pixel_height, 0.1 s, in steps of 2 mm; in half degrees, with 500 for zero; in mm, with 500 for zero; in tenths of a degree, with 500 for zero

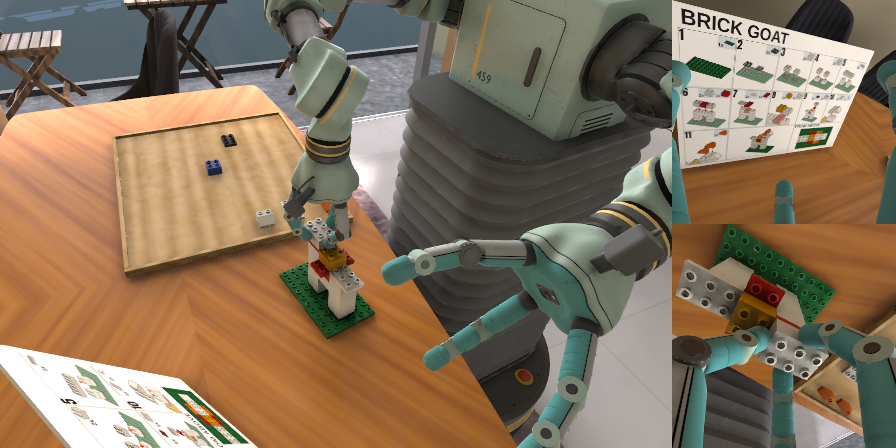R -2 470 529, -3 100 3, -56 -4 83, 29, tips 0 -20 145, 20 10 146, -22 11 146. L 100 296 194, -83 39 -41, -54 -76 36, 142, tips 0 82 147, 71 -41 147, -71 -41 147. Base. Camera 1345, 3 65 76, 100 -4 0

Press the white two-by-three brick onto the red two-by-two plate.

R321232437500500500503t500498500i502501500m498501500 L450357525 B500500500
